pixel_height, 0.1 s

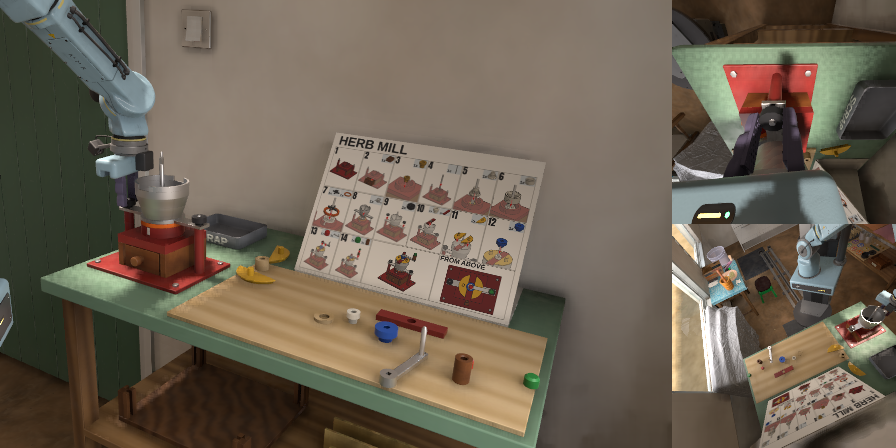R -387 306 1056, -1 100 1, 24 -1 97, 25. Base. Camera 429, 2 30 95, 100 -7 0

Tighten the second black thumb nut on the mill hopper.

R131196122499504500475 B500500500
